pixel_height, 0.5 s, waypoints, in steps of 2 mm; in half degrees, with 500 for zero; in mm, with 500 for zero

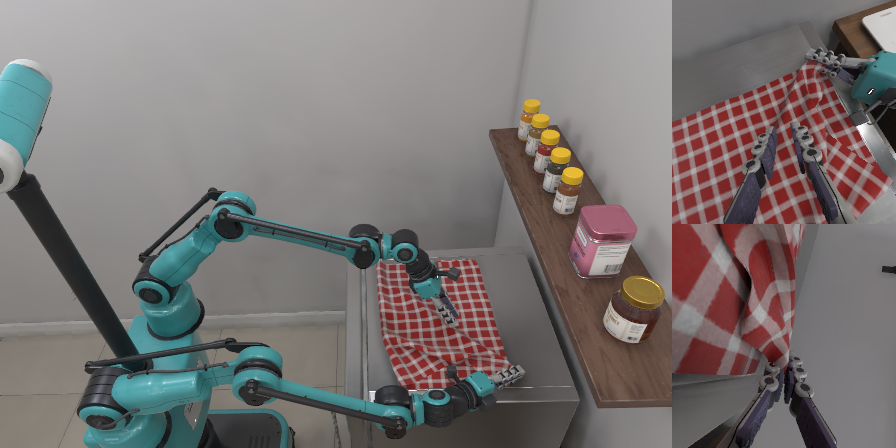R 349 1129 692, 85 24 46, 23 -97 9, 0. L 208 1058 826, 46 87 -18, -22 -9 -97, 22. Camera 2005, -6 65 76, 100 9 0

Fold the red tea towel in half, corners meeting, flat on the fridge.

R516374437500500500499 L451315474500500500500
